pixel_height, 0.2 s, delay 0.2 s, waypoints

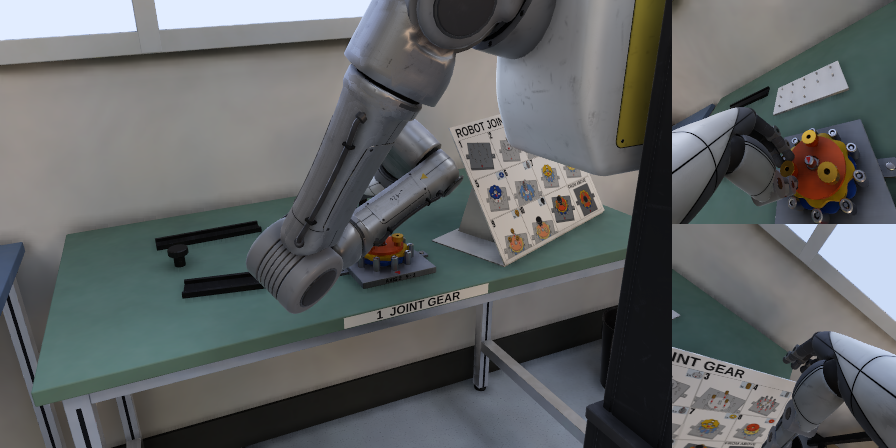R 502 161 1271, 0 100 0, -35 0 94, 104, tips 9 -10 133, 25 112 135, 7 113 135, -11 113 131. L 49 441 1026, 0 100 0, 72 0 -69, 19, tips 16 -32 134, 26 -68 135, 7 -68 135, -11 -43 71. Base. Camera 514, -2 37 93, 100 5 0

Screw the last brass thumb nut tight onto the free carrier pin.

R564067354500500500500t500500500i500500500r500500500 L370236073499594500482t502482495i498510497m499509496r500500497 B500500500
